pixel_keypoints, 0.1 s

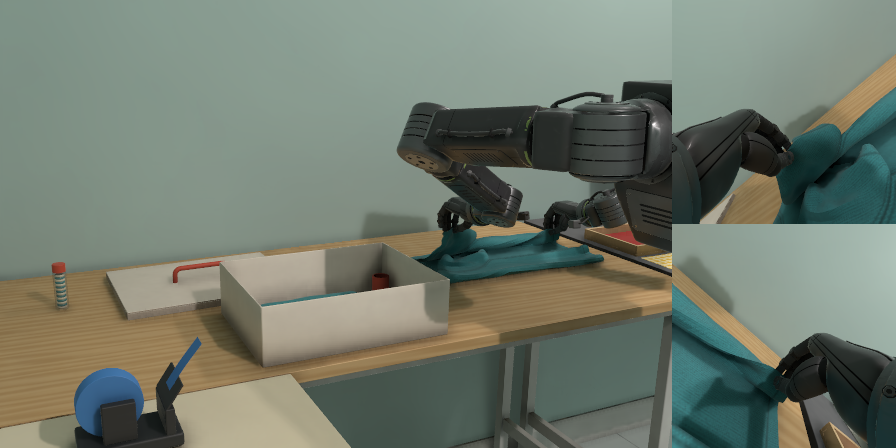R 524 17 1739, -22 68 70, -33 -73 60, 0, tips 14 37 102, 18 50 104, 3 50 105, -10 46 102, -23 47 92. L 263 11 1578, -23 67 70, 33 73 -60, 0, tips 13 -38 102, 17 -49 105, 3 -48 105, -10 -44 102, -24 -46 92. Base. Camera 492, 0 -97 -25

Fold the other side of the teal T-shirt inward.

R738462497715513501711506498t500505497i500495498m500498499r500501500l500500500 L642462491622519495618509494t501493497i500508497m501503499r500500500l500500500 B500500500
